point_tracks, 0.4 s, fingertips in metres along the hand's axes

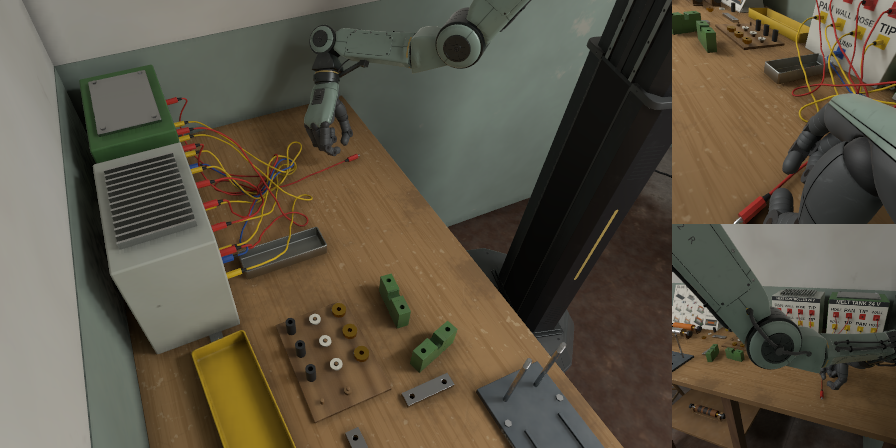R 13 -189 1235, 36 77 52, -51 63 -58, 8, tips 22 37 129, 24 76 131, 8 53 90, -14 49 80. Base. Camera 827, -1 -67 -74
0: (322.6, 105.9, 1.172)
1: (343.1, 145.5, 1.243)
2: (337.5, 151.5, 1.226)
3 thumb: (0.022, 0.037, 0.129)
4 index: (0.024, 0.076, 0.131)
5 middle: (0.008, 0.053, 0.090)
6 ring: (-0.014, 0.049, 0.080)
base: (0.000, 0.000, 0.000)

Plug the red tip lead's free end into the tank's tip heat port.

0: (324.7, 110.9, 1.166)
1: (345.5, 146.8, 1.248)
2: (342.8, 153.6, 1.230)
5 middle: (0.007, 0.053, 0.089)
6 ring: (-0.014, 0.049, 0.079)
